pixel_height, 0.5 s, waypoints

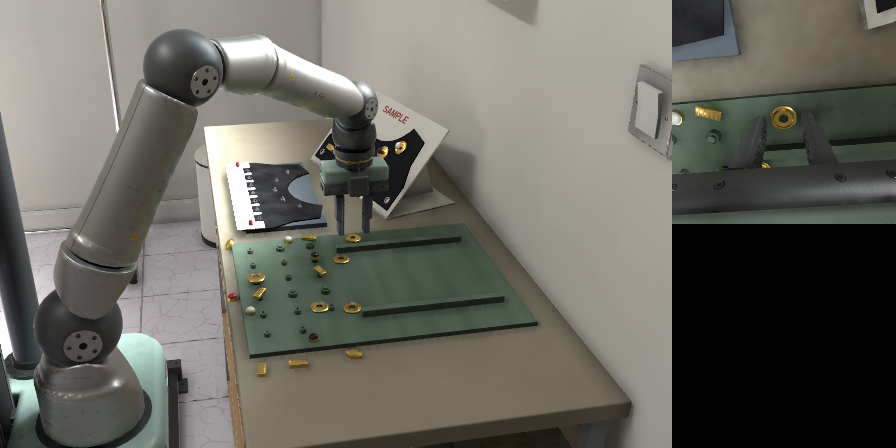R 32 637 1240, 0 100 0, 98 0 19, 34. Camera 671, 0 45 89, 100 0 0

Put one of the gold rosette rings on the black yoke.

R352231022500500500500
